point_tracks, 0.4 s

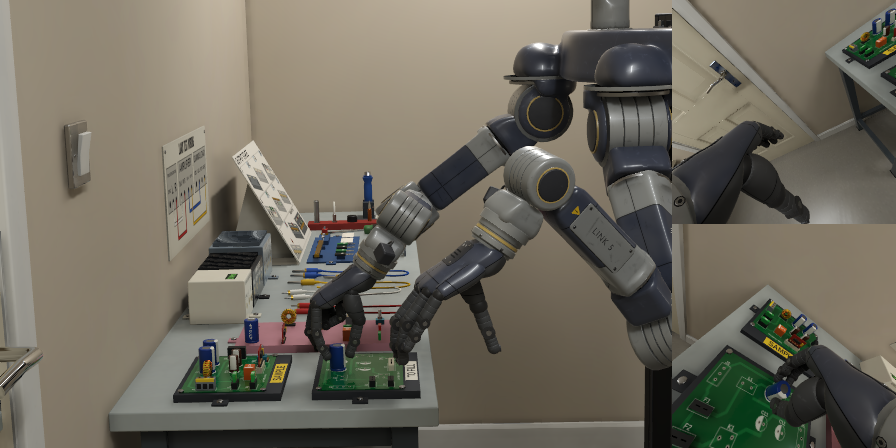R 2 200 1783, 4 99 16, -100 3 9, 20, tips 16 27 124, 26 62 126, 5 63 125, -10 43 56, -22 42 51. L 137 152 1380, 4 99 17, 99 -6 12, 96, tips 15 12 123, 21 -106 124, 4 -106 125, -13 -107 122, -28 -104 102. Base. Camera 1339, -3 -99 -17
0: (332.7, 274.7, 1.765)
1: (348.6, 348.3, 1.781)
2: (323.4, 348.7, 1.785)
3: (0.016, 0.027, 0.124)
4: (0.026, 0.062, 0.126)
5: (0.005, 0.063, 0.125)
6: (-0.010, 0.043, 0.056)
7: (-0.022, 0.042, 0.051)
10: (444.0, 251.2, 1.359)
11: (491.8, 343.5, 1.386)
12: (399.6, 350.1, 1.373)
13: (0.015, 0.012, 0.123)
14: (0.021, -0.106, 0.124)
15: (0.004, -0.106, 0.125)
16: (-0.013, -0.107, 0.122)
17: (-0.028, -0.104, 0.102)
base: (0.000, 0.000, 0.000)

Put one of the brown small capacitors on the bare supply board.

0: (330.4, 256.6, 1.786)
1: (349.7, 329.7, 1.801)
2: (317.7, 329.8, 1.809)
3: (0.015, 0.024, 0.124)
4: (0.024, 0.071, 0.125)
5: (0.006, 0.069, 0.125)
6: (-0.010, 0.042, 0.061)
7: (-0.021, 0.039, 0.056)
10: (444.2, 251.1, 1.360)
11: (492.0, 343.5, 1.386)
12: (399.7, 349.9, 1.373)
